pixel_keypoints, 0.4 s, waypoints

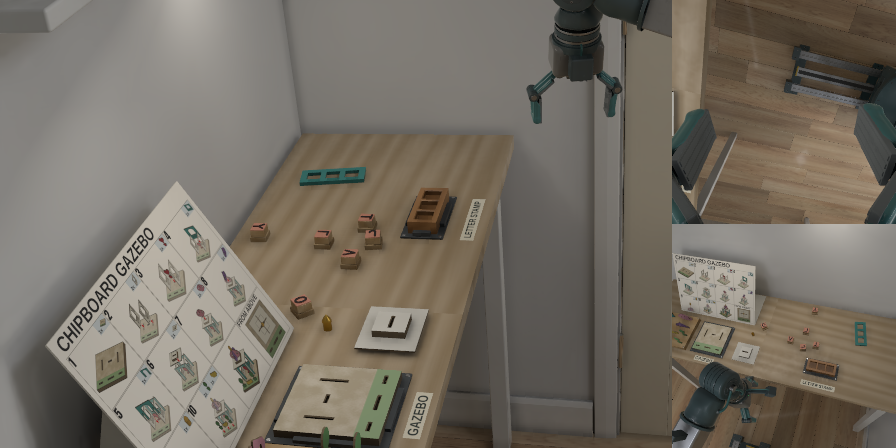R 355 -161 1682, 9 77 63, 100 -9 -4, 96. Base. Camera 1805, -11 -87 -49

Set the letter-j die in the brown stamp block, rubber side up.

R735237501693346501770334501 B575499499
